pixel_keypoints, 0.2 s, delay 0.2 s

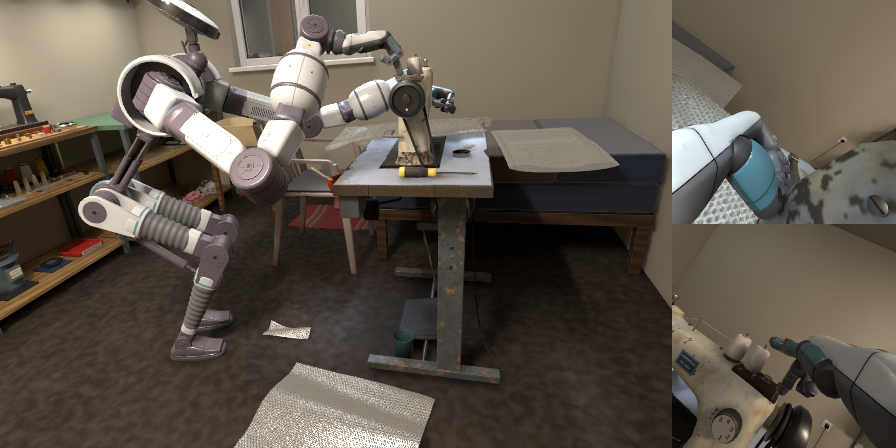R 170 -438 1259, 64 71 28, 76 -59 -27, 0, tips 81 107 104, 24 69 156, 8 55 93. L 407 -427 1632, -4 71 -70, -99 -9 -4, 0, tips 30 -54 100, 25 -61 154, 8 -54 93. Base. Camera 1132, -8 -92 -39

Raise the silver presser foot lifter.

R533222509555276509560269510t450443491i502496499m501500499 L605298495606321495612322495t500500499i500502499m500500500 B500500502
